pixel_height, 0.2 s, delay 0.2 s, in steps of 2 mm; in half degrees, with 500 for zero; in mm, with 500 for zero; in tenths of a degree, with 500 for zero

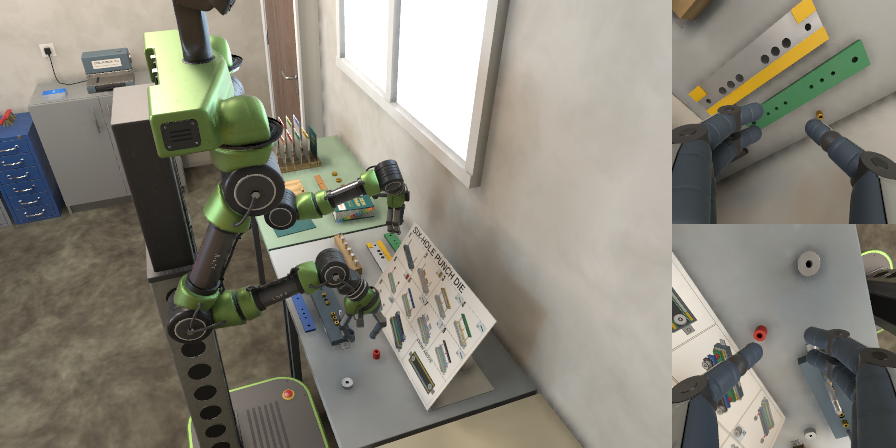R 43 997 925, 0 100 0, -100 0 2, 38, tips 0 -28 146, 12 26 146, -12 28 147. L 181 985 1391, 7 100 -4, 37 1 93, 38, tips 0 28 146, 12 -27 147, -12 -27 147. Base. Camera 1935, -1 57 82, 100 2 0

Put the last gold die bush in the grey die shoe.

R361333469500500500501t500499500i500500500m500500500 L414231446495462495499t500501500i500500500m500500500 B500500500
